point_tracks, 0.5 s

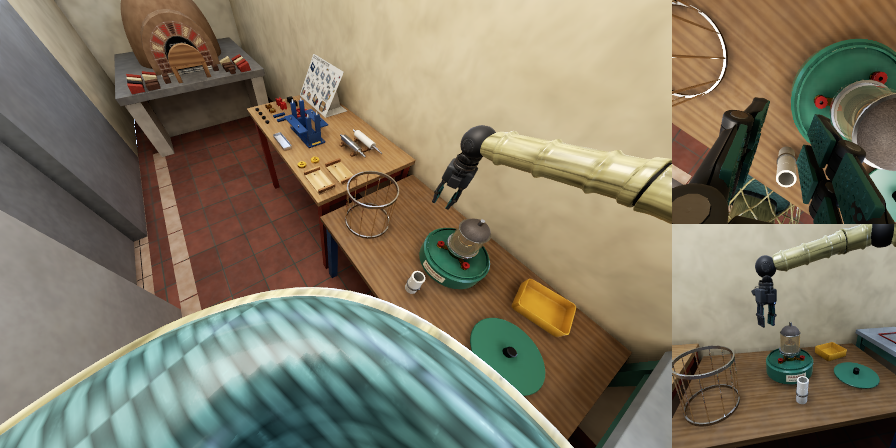R 391 -92 809, -2 59 81, 80 49 -34, 38. Base. Camera 1624, 0 -61 -79
0: (458.8, 171.9, 0.712)
1: (435.6, 194.1, 0.819)
2: (451.1, 201.3, 0.799)
base: (0.000, 0.000, 0.000)

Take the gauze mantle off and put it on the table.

0: (503.1, 177.8, 0.653)
1: (472.5, 201.7, 0.758)
2: (490.8, 208.9, 0.739)
